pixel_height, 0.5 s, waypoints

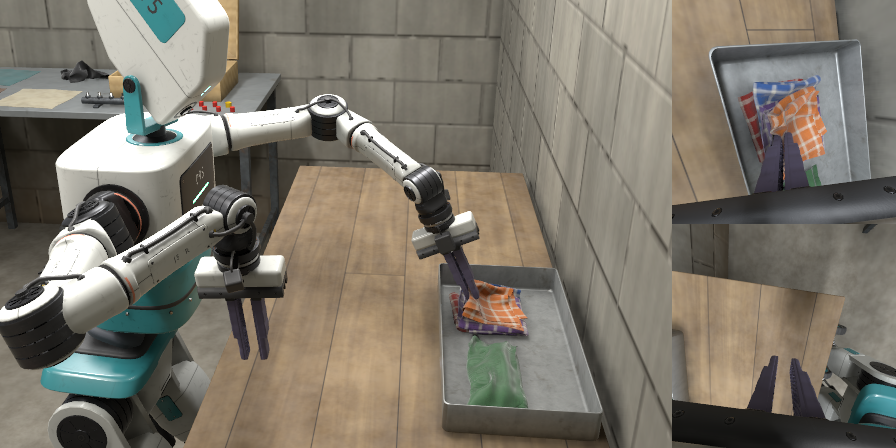R -129 704 1083, 8 99 13, -99 7 10, 20. L 281 813 1463, 42 90 -7, 89 -43 -14, 4. Base. Camera 876, 0 41 91, 100 0 0

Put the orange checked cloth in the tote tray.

R254348172 L469291064501501505526 B500500500
